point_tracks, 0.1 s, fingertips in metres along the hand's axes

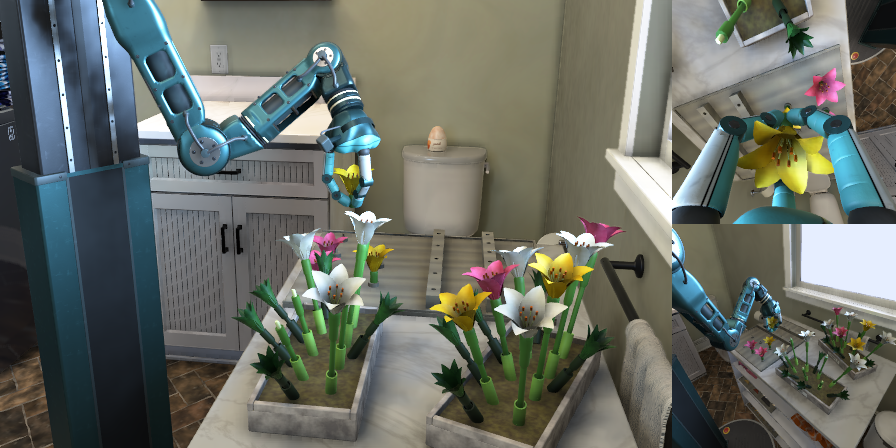R 32 -46 1307, 5 95 32, -50 -25 83, 6, tips 0 -9 152, 11 6 151, -11 7 152. Base. Camera 585, 0 -95 -32
0: (350.0, 131.6, 1.269)
1: (356.6, 199.1, 1.296)
2: (349.0, 195.8, 1.318)
3 thumb: (0.000, -0.009, 0.152)
4 index: (0.011, 0.006, 0.151)
5 middle: (-0.011, 0.007, 0.152)
base: (0.000, 0.000, 0.000)

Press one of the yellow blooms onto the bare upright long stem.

0: (353.6, 122.4, 1.216)
1: (367.0, 195.7, 1.226)
2: (346.2, 187.2, 1.282)
3 thumb: (0.000, 0.028, 0.122)
4 index: (-0.030, -0.017, 0.108)
5 middle: (0.030, -0.018, 0.106)
